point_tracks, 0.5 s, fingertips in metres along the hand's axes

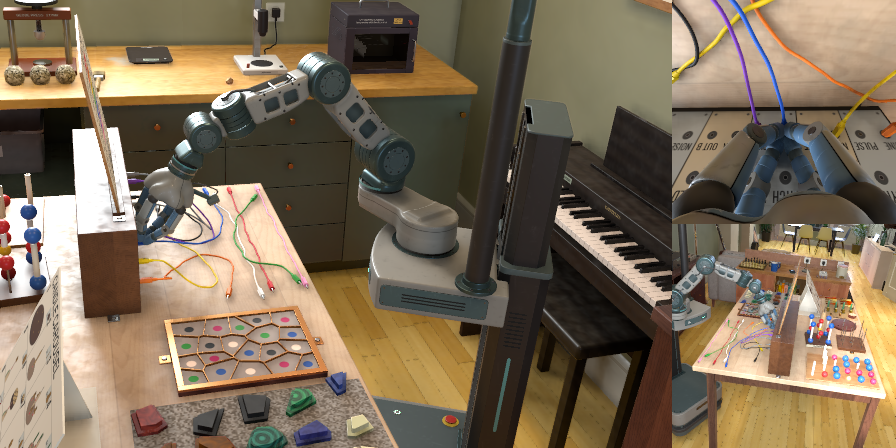R -416 20 1748, -52 81 27, -37 6 -93, 0, tips 0 -10 161, 12 0 161, 0 8 160, -9 0 161. Base. Camera 925, 7 -89 -45
0: (170.0, 186.9, 1.716)
1: (146.9, 231.9, 1.757)
2: (141.4, 232.5, 1.739)
3 thumb: (0.000, -0.010, 0.161)
4 index: (0.012, 0.000, 0.161)
5 middle: (0.000, 0.008, 0.160)
6 ring: (-0.009, 0.000, 0.161)
base: (0.000, 0.000, 0.000)

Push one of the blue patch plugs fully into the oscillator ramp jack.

0: (178.9, 194.1, 1.730)
1: (143.2, 232.6, 1.756)
2: (138.7, 231.9, 1.737)
3 thumb: (0.000, 0.028, 0.133)
4 index: (-0.037, 0.000, 0.118)
5 middle: (0.000, -0.038, 0.118)
6 ring: (0.040, 0.000, 0.117)
